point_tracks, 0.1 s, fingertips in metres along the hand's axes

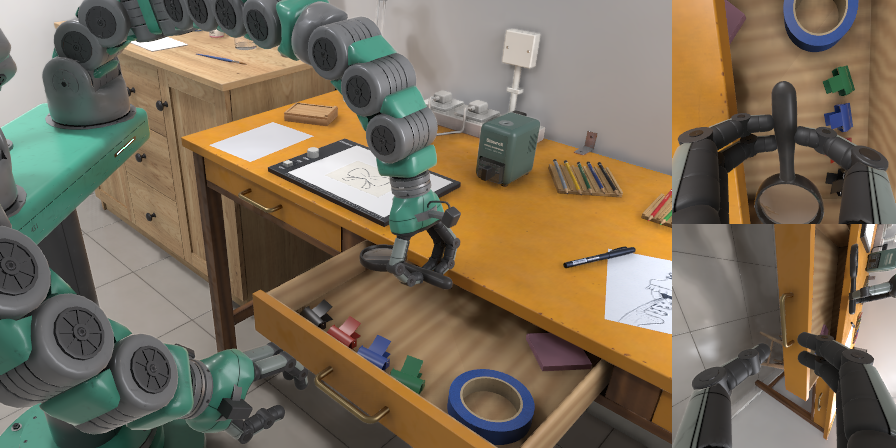R -65 210 751, 56 26 78, 44 -90 -2, 30, tips 0 -24 145, 12 23 147, -12 23 146. L 143 87 963, 20 92 34, -79 35 -50, 15, tips 0 17 128, 12 -17 130, -12 -12 130. Camera 665, 0 -87 -50
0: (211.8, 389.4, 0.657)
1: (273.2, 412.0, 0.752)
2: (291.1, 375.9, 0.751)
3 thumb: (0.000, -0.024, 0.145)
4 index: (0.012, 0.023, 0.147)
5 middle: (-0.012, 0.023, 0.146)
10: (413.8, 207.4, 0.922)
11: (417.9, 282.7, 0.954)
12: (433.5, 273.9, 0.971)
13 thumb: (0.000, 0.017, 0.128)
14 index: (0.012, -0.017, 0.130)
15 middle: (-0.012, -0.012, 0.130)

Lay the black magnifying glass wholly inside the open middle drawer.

0: (211.8, 389.3, 0.657)
1: (273.2, 412.1, 0.752)
2: (291.2, 375.9, 0.751)
4 index: (0.012, 0.023, 0.146)
5 middle: (-0.012, 0.024, 0.146)
10: (413.3, 212.0, 0.925)
11: (420.5, 285.0, 0.961)
12: (429.7, 279.7, 0.971)
13 thumb: (0.000, -0.001, 0.118)
14 index: (0.012, 0.000, 0.121)
15 middle: (-0.012, 0.006, 0.118)
